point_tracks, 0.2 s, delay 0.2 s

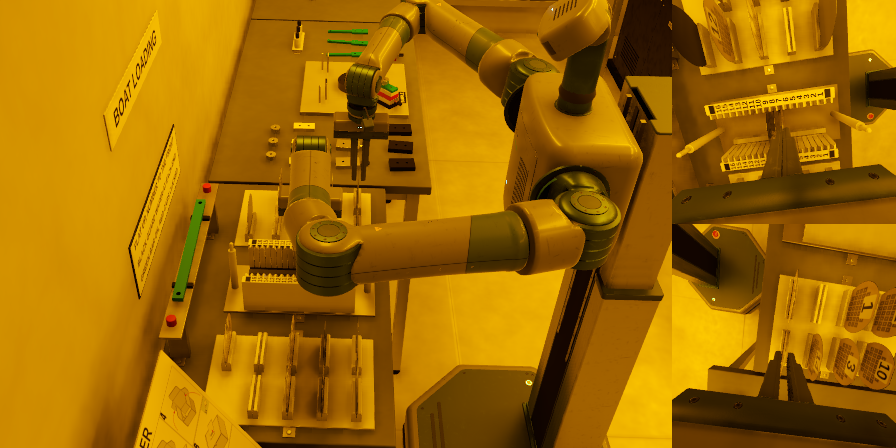R 56 -123 1876, -2 77 63, -100 -3 0, 11. L -56 64 1631, -3 77 63, 100 4 0, 0. Base. Camera 1191, 2 -77 -63
0: (359.7, 132.2, 1.800)
1: (364.0, 173.5, 1.876)
2: (351.5, 173.1, 1.876)
10: (309.4, 208.8, 1.555)
11: (313.6, 252.7, 1.631)
12: (304.3, 252.3, 1.631)
base: (0.000, 0.000, 0.000)

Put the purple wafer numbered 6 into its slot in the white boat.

0: (359.7, 132.4, 1.801)
1: (361.8, 173.6, 1.876)
2: (353.7, 173.4, 1.876)
10: (308.5, 210.8, 1.558)
11: (313.3, 254.5, 1.634)
12: (304.0, 254.2, 1.634)
